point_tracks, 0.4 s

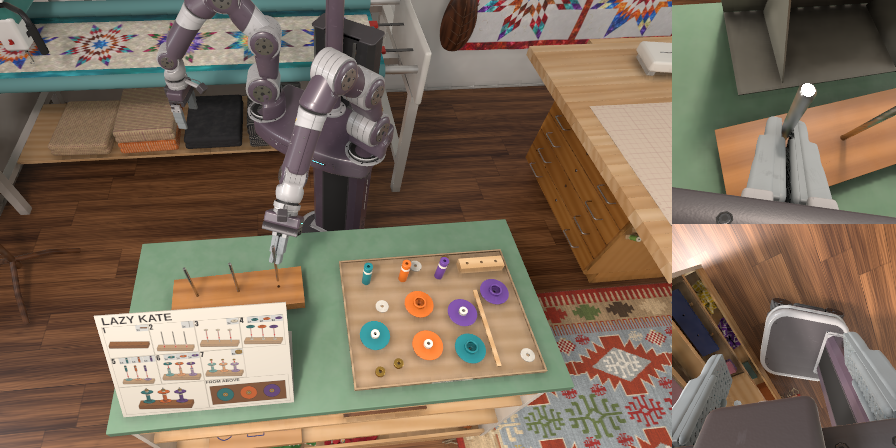R -505 -371 1491, -3 59 81, 13 -80 59, 94. L -158 90 1156, -22 96 17, -96 -24 13, 7. Base. Camera 2021, 2 -59 -80
0: (177.5, 84.4, 1.394)
1: (181.1, 125.3, 1.457)
2: (192.2, 103.6, 1.525)
10: (284.2, 213.4, 1.136)
11: (270.4, 255.9, 1.158)
12: (280.0, 258.4, 1.155)
base: (0.000, 0.000, 0.000)

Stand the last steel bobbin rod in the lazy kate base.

0: (177.5, 84.4, 1.394)
1: (181.0, 125.4, 1.457)
2: (192.2, 103.6, 1.525)
10: (284.6, 220.2, 1.162)
11: (272.3, 262.1, 1.183)
12: (279.3, 263.9, 1.181)
